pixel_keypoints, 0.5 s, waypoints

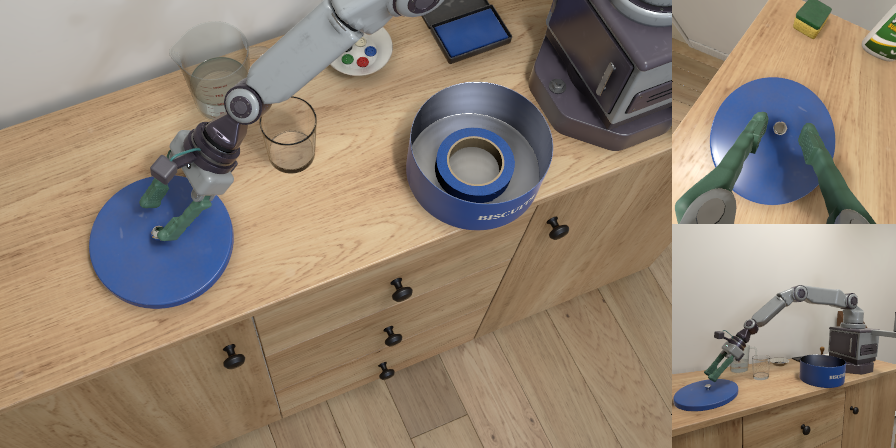R -233 -13 1113, -59 63 51, -51 -78 37, 40. Camera 1871, -1 -43 -90

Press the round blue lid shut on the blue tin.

R366421524331534523313482523
